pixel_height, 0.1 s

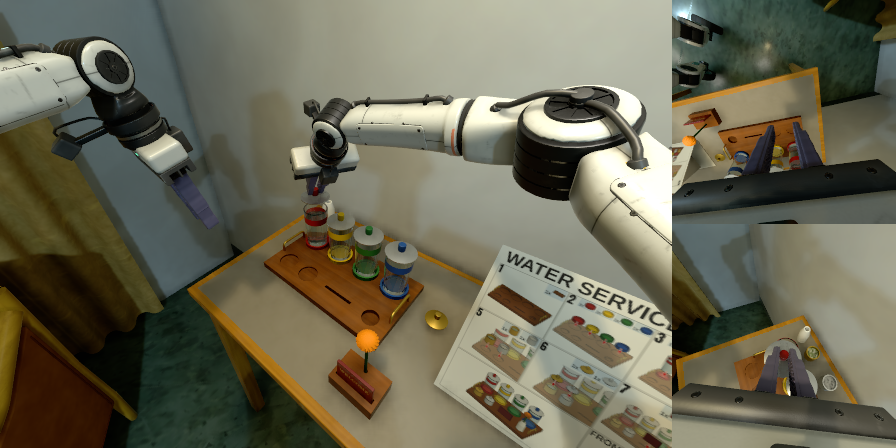R -51 357 605, -20 79 57, 95 0 33, 16. L -245 311 427, 17 97 17, -72 0 70, 33. Base. Head -14 38. Camera 589, 0 61 79, 100 0 0

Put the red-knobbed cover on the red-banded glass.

R314191204501505500484 L203215277500500500501 B500500500
